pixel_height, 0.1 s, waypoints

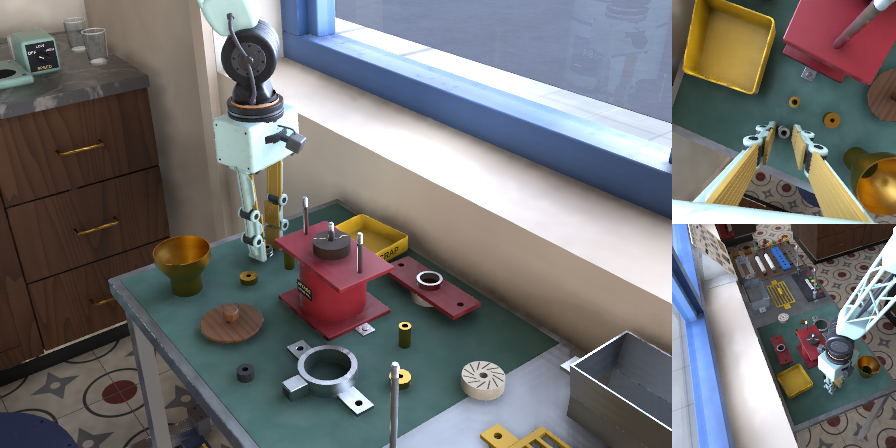R -138 649 1090, 0 100 0, -59 0 -80, 34. Base. Camera 677, -1 49 87, 100 2 0

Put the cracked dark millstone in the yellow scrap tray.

R264235038500500499500 B500500500
